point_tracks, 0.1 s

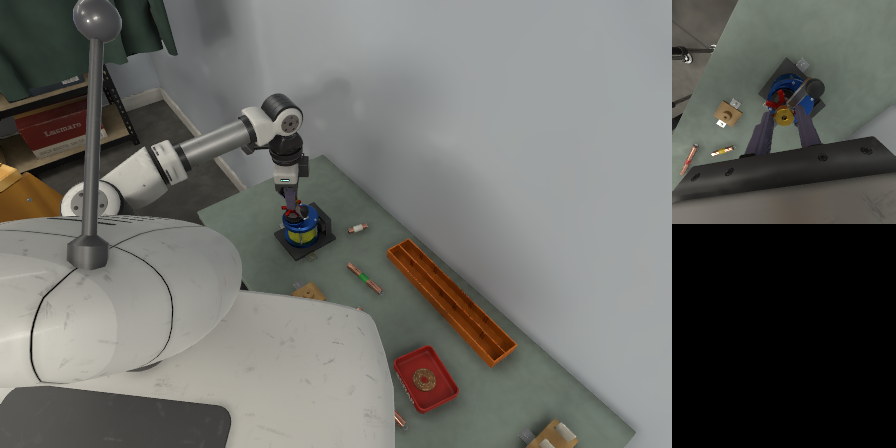R -103 -60 958, 1 67 74, 1 -74 67, 31. Camera 826, -1 -67 -74
0: (286.0, 156.5, 0.869)
1: (290.0, 205.0, 0.941)
2: (291.9, 189.6, 0.975)

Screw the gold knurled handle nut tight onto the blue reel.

0: (286.0, 156.5, 0.868)
1: (290.9, 200.2, 0.951)
2: (291.1, 194.1, 0.964)
